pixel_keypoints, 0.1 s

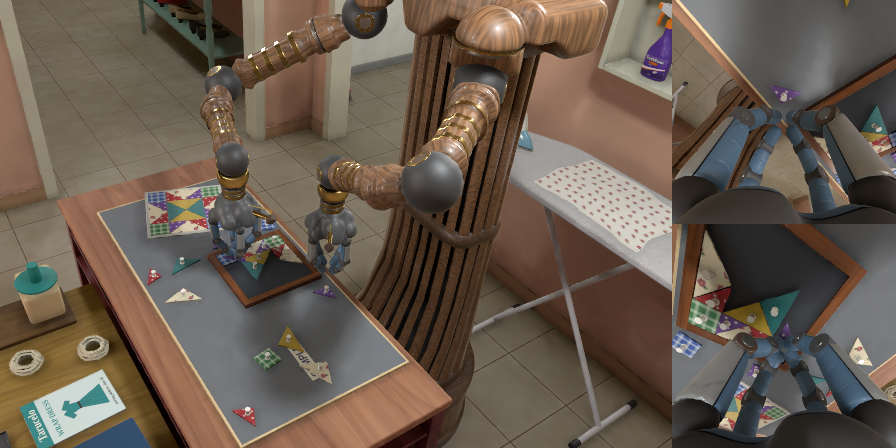R -264 69 1735, -5 79 61, -95 16 -28, 5, tips 0 -13 178, 13 0 178, 0 12 178, -12 0 178. L -21 104 1687, -6 79 60, -73 38 -57, 17, tips 0 18 178, 18 0 179, 0 -19 178, -18 0 179. Base. Camera 2078, 6 -79 -61

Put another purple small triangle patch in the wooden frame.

R399483500404536499397538501t500510494i485500491m500485490r516500491 L494503500487562501495555499t500499500i500500500m500501500r500500500 B500500500
